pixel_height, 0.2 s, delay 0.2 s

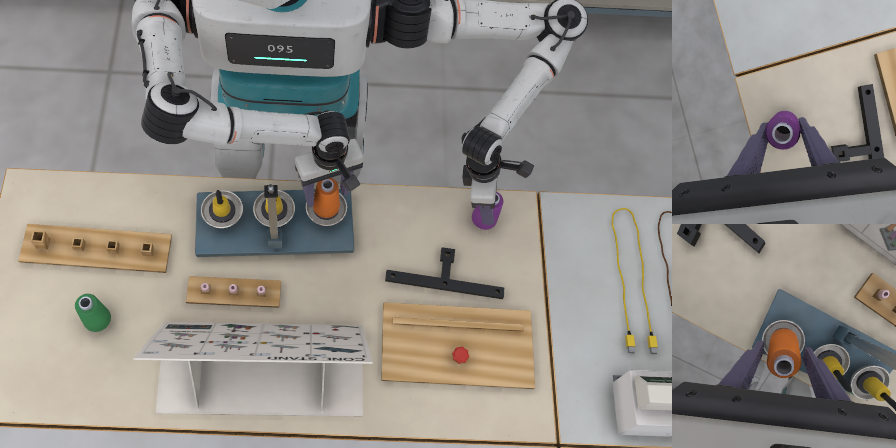R 39 1564 787, 0 100 0, -93 0 -36, 68. L 399 1613 786, 25 97 -4, -16 0 -99, 52. Base. Camera 1677, 3 91 42, 100 -4 0

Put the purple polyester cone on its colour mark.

R326183159499502499500 L475200106500500500490 B500500500
